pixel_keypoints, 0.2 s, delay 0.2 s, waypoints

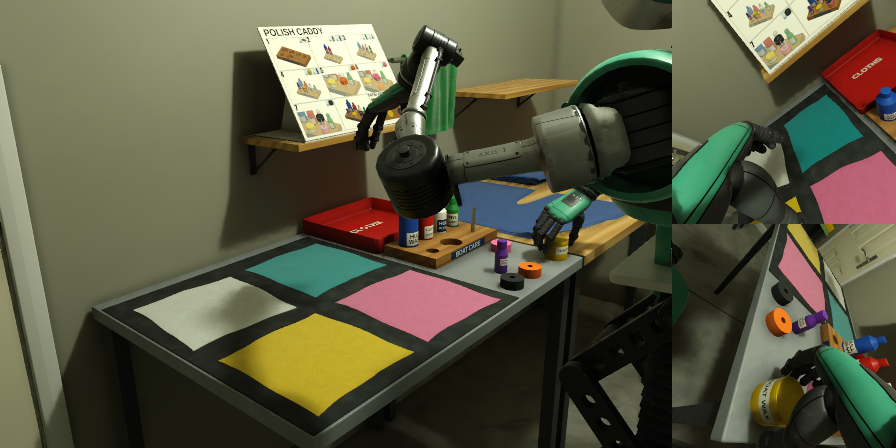R 552 51 1523, -9 85 52, -89 16 -42, 72, tips 15 3 125, 21 91 126, 4 91 126, -13 91 121, -27 90 108. L 114 -155 1227, 3 95 31, 74 18 -65, 96, tips 15 12 123, 21 -106 124, 4 -106 125, -13 -107 122, -28 -104 102. Base. Camera 1365, -3 -95 -30

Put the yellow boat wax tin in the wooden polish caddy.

R733467501732525498707533501t500506500i500494500m500493500r500492500l499491501 L555293500579387500533379500 B500500500
